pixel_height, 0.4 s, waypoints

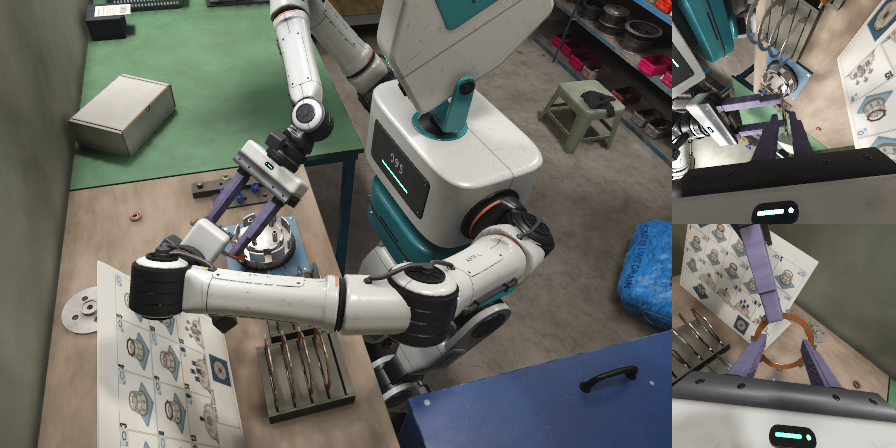R -170 660 554, -59 61 -53, -74 -16 65, 65. L -174 630 506, 1 66 75, -59 61 -53, 20. Base. Camera 855, 3 74 67, 100 -5 0

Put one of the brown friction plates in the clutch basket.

R224233184502503496503 L213245225499500500500 B500500500
